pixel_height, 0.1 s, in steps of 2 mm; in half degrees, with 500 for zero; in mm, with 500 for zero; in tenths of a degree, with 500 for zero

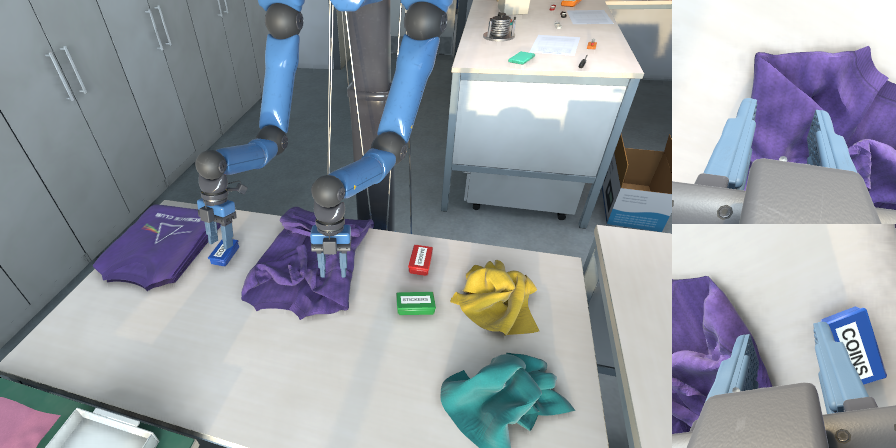R -386 780 922, -9 97 -21, -86 3 50, 46. L -72 797 797, -3 98 -17, -100 -2 7, 42. Base. Camera 1713, -5 63 78, 100 8 0

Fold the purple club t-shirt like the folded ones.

R219240465500515496500 L331271456503483502500 B500500500
